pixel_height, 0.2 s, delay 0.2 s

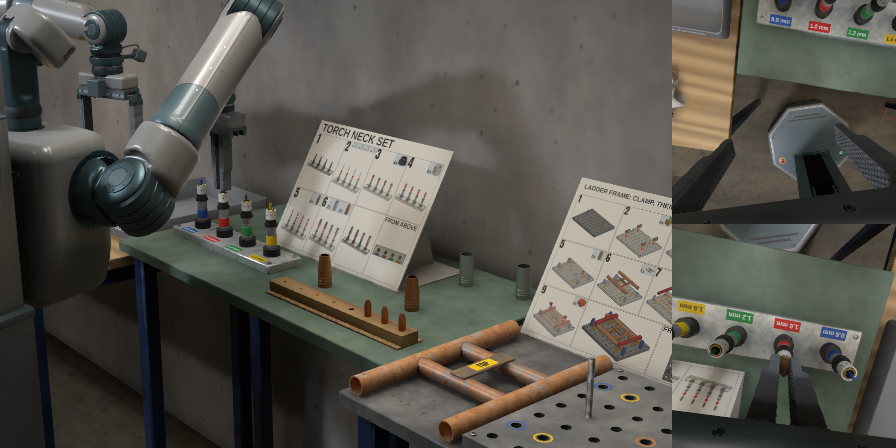R -256 617 2365, 0 100 0, -66 0 75, 12. L -472 516 2253, 0 100 0, 83 0 -55, 128. Base. Camera 757, 0 29 96, 100 1 0

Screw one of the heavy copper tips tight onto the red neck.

R222184140500611500496 L112151241500500500500 B500500500
